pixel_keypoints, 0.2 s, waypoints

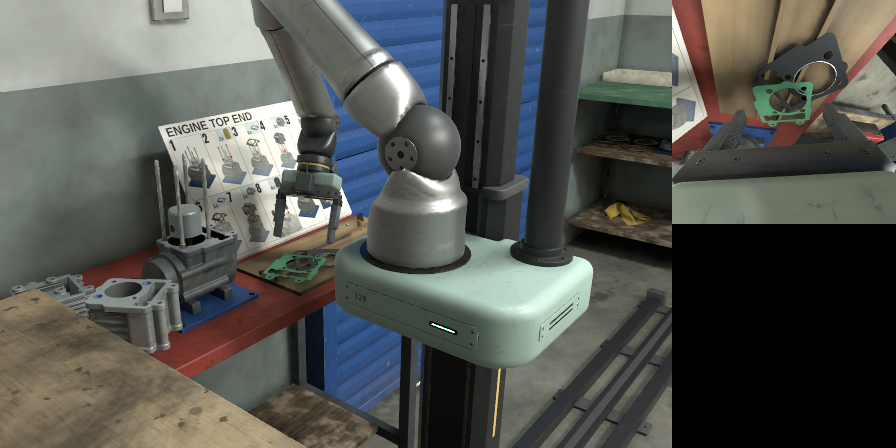R -62 20 1285, -14 99 -8, 95 11 -31, 99. Base. Camera 1273, -1 -94 -35

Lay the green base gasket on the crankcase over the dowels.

R476429502439513501496524502 B500500500
